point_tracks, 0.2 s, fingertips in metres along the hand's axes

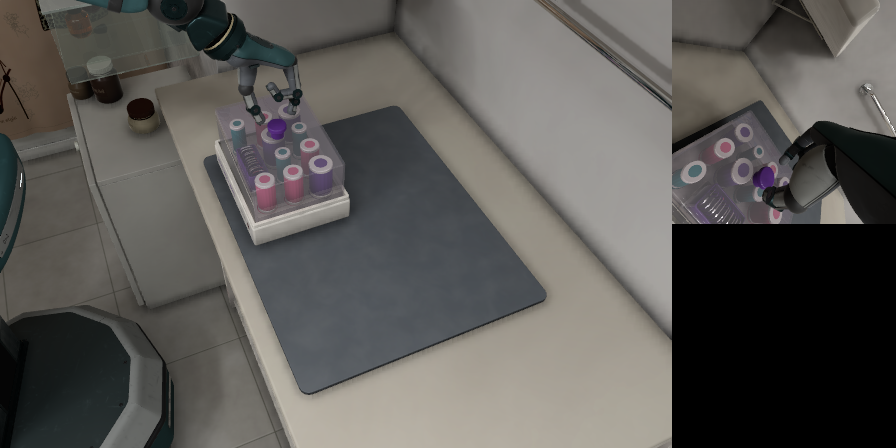R -92 -173 938, 8 78 62, 89 -33 30, 22, tips 15 21 125, 15 72 126, 7 44 74. Base. Camera 773, 1 -65 -76
0: (262.9, 34.1, 0.864)
1: (262.1, 114.1, 0.932)
2: (287.4, 106.5, 0.945)
3 thumb: (0.015, 0.021, 0.125)
4 index: (0.015, 0.072, 0.126)
5 middle: (0.007, 0.044, 0.074)
base: (0.000, 0.000, 0.000)

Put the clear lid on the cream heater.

0: (263.0, 35.4, 0.865)
1: (262.3, 115.1, 0.934)
2: (287.4, 107.5, 0.946)
3 thumb: (0.015, 0.022, 0.125)
5 middle: (0.007, 0.044, 0.073)
